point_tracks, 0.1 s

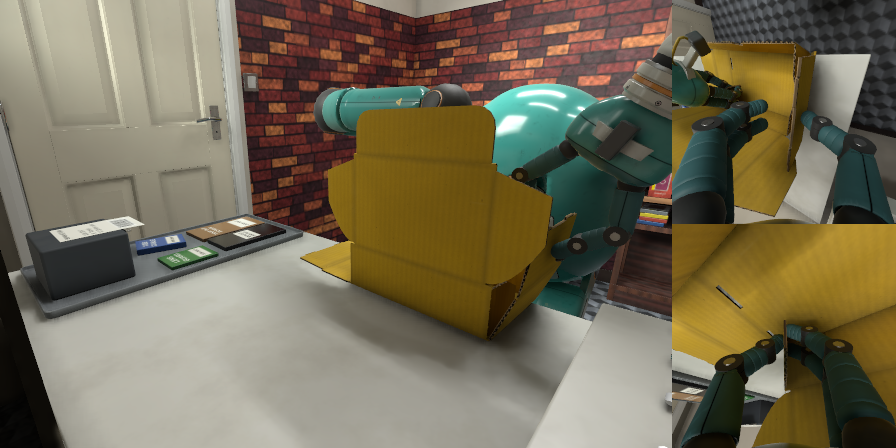R 71 56 560, -35 92 18, 23 27 -94, 0, tips 0 -6 144, 12 8 147, -12 7 145. L 227 7 406, -32 73 60, 61 65 -46, 36, tips 0 28 145, 12 -26 146, -12 -26 146. Base. Camera 252, -2 -96 -30
0: (412.6, 186.1, 0.538)
1: (379.5, 257.8, 0.569)
2: (384.0, 262.5, 0.550)
3: (0.000, -0.006, 0.144)
4: (0.012, 0.008, 0.147)
5: (-0.012, 0.007, 0.145)
10: (627.7, 133.9, 0.334)
11: (563.6, 246.6, 0.393)
12: (519.5, 213.3, 0.419)
13: (0.000, 0.028, 0.145)
14: (0.012, -0.026, 0.146)
15: (-0.012, -0.026, 0.146)
base: (0.000, 0.000, 0.000)

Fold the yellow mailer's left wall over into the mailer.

0: (412.5, 188.8, 0.539)
1: (380.1, 260.4, 0.570)
2: (384.7, 265.3, 0.551)
3: (0.000, 0.016, 0.132)
4: (0.012, -0.017, 0.133)
5: (-0.012, -0.009, 0.138)
10: (579.7, 128.0, 0.360)
11: (520.3, 231.3, 0.423)
12: (484.5, 200.6, 0.446)
13: (0.000, 0.025, 0.145)
14: (0.012, -0.025, 0.147)
15: (-0.012, -0.025, 0.147)
